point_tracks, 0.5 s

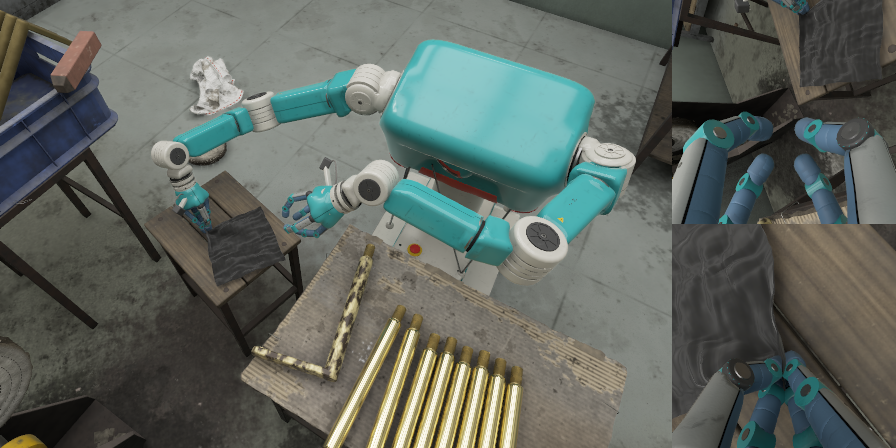R -348 6 1213, 25 81 53, -67 -24 70, 0, tips 0 -5 123, 6 0 128, 0 6 128, -5 0 127. L -88 -5 938, -75 32 57, 36 -53 77, 27, tips 0 20 123, 20 0 123, 0 -20 123, -20 0 123. Camera 1489, 0 -55 -83
0: (185.7, 187.1, 1.150)
1: (206.7, 226.3, 1.206)
2: (203.1, 224.4, 1.220)
3: (0.000, -0.005, 0.123)
4: (0.006, 0.000, 0.128)
5: (0.000, 0.006, 0.128)
6: (-0.005, 0.000, 0.127)
10: (336.1, 200.0, 0.870)
11: (297.0, 214.7, 0.956)
12: (287.4, 226.5, 0.920)
13: (0.000, 0.020, 0.123)
14: (0.020, 0.000, 0.123)
15: (0.000, -0.020, 0.123)
16: (-0.020, 0.000, 0.123)

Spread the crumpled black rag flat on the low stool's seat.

0: (168.4, 190.5, 1.141)
1: (188.9, 228.4, 1.207)
2: (185.6, 225.8, 1.220)
3: (0.000, 0.026, 0.096)
4: (-0.046, 0.000, 0.074)
5: (0.000, -0.047, 0.074)
6: (0.046, 0.000, 0.074)
10: (343.4, 190.4, 0.832)
11: (304.3, 209.1, 0.921)
12: (296.8, 223.8, 0.888)
15: (0.000, -0.021, 0.123)
